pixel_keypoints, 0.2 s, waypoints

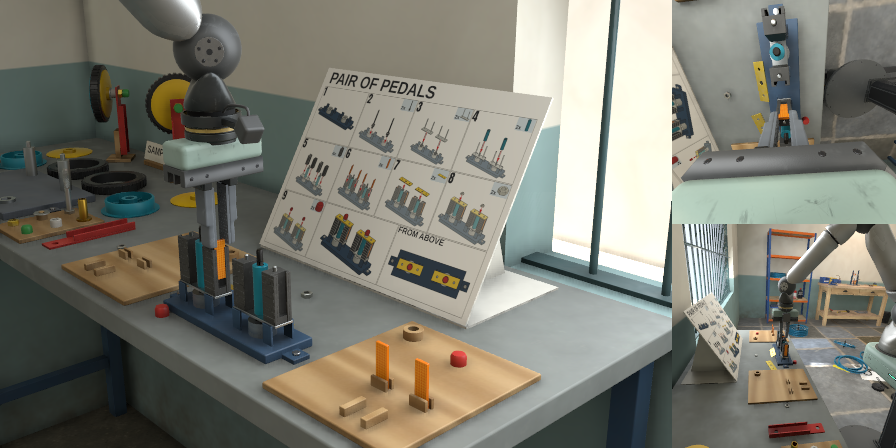R -143 13 1031, 1 95 31, -75 21 -63, 15. Camera 1196, -1 -95 -30

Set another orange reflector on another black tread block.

R377373501398512504366524497
